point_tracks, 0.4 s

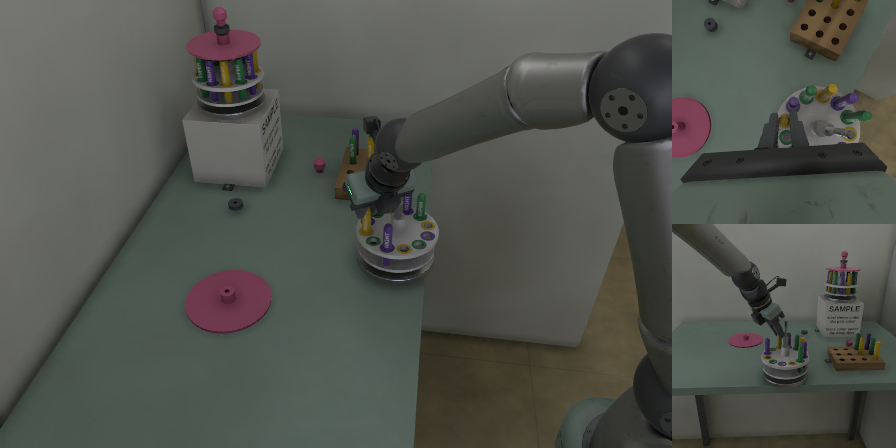R 55 -26 1057, -18 40 90, 92 -26 30, 15. Base. Camera 767, -2 -78 -62
0: (382.9, 177.1, 0.949)
1: (356.9, 210.9, 1.052)
2: (374.7, 205.9, 1.063)
base: (0.000, 0.000, 0.000)

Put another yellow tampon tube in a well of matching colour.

0: (382.8, 178.5, 0.951)
1: (357.1, 212.0, 1.054)
2: (374.3, 207.1, 1.064)
